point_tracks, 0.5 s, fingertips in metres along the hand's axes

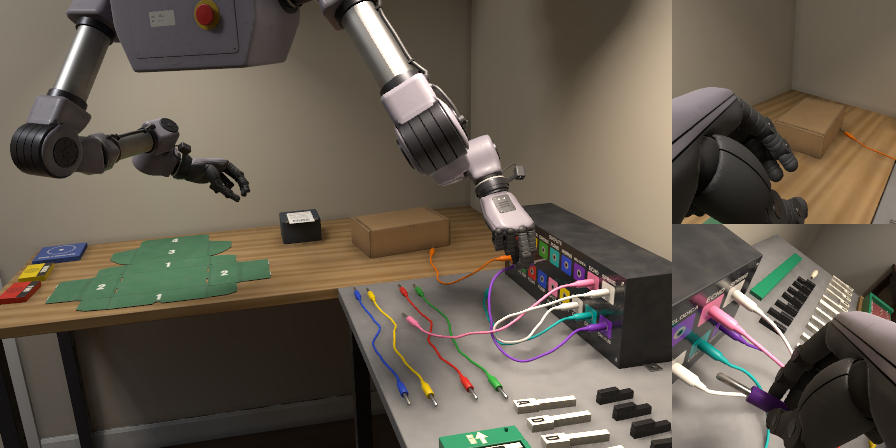R 358 73 1183, 15 94 31, 25 27 -93, 6, tips 15 39 122, 22 60 125, 5 58 124, -12 43 56, -28 40 51. L -234 -75 1471, 69 72 8, -41 48 -77, 22, tips 15 -28 124, 22 -65 125, 5 -66 125, -11 -40 66, -27 -38 59. Base. Camera 596, -6 -95 -29
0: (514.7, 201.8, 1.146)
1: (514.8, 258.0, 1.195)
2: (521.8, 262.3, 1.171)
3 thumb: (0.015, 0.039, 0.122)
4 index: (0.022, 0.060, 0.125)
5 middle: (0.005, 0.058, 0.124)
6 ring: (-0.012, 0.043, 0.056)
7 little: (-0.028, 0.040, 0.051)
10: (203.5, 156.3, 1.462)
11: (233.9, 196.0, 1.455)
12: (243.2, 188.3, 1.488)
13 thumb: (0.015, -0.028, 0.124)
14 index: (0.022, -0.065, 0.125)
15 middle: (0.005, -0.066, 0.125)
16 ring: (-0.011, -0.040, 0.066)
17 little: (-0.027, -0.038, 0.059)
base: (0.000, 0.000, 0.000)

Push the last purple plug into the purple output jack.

0: (529.4, 216.0, 1.134)
1: (529.9, 273.0, 1.179)
2: (534.8, 276.7, 1.160)
3 thumb: (0.019, 0.064, 0.111)
4 index: (0.020, 0.043, 0.118)
5 middle: (0.005, 0.047, 0.119)
7 little: (-0.027, 0.040, 0.051)
10: (203.4, 156.3, 1.462)
11: (233.9, 196.0, 1.455)
12: (243.2, 188.3, 1.488)
13 thumb: (0.014, -0.029, 0.125)
15 middle: (0.005, -0.067, 0.125)
